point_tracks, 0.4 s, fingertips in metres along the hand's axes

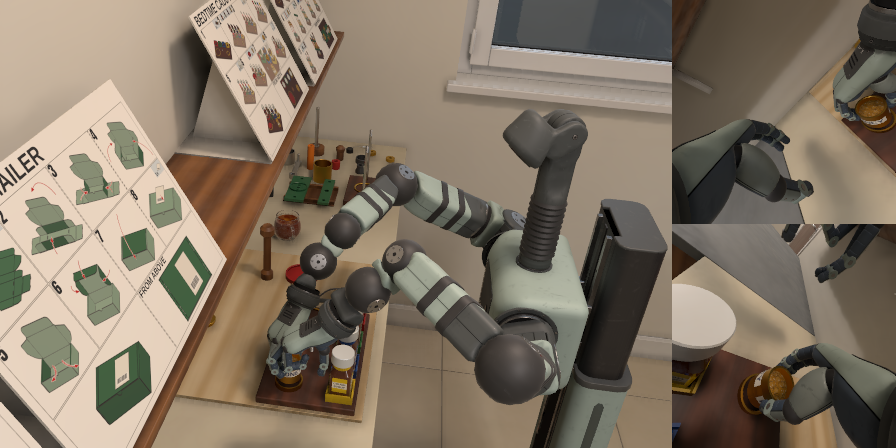R -89 262 1320, -4 86 51, -61 38 -70, 37, tips 12 13 104, 20 63 105, 6 63 106, -8 37 46. L -58 243 1157, -6 86 50, 100 4 5, 54, tips 13 -6 104, 20 -73 105, 5 -72 106, -8 -34 55. Base. Camera 977, 6 -86 -51
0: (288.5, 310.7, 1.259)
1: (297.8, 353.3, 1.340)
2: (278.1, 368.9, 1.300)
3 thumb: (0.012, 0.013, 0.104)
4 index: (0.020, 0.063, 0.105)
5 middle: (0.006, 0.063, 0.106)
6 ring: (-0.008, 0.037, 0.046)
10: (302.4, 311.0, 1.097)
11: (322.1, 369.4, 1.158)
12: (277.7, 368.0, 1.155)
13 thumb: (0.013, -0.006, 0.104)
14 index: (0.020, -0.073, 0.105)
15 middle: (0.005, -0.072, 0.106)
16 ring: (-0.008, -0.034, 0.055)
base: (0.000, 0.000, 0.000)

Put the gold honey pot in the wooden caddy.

0: (288.6, 312.3, 1.263)
1: (295.3, 356.7, 1.339)
2: (280.8, 368.2, 1.309)
3 thumb: (0.013, 0.035, 0.099)
4 index: (0.019, 0.052, 0.103)
5 middle: (0.006, 0.052, 0.102)
6 ring: (-0.008, 0.036, 0.047)
10: (302.4, 311.0, 1.097)
11: (322.2, 369.4, 1.158)
12: (277.6, 368.1, 1.155)
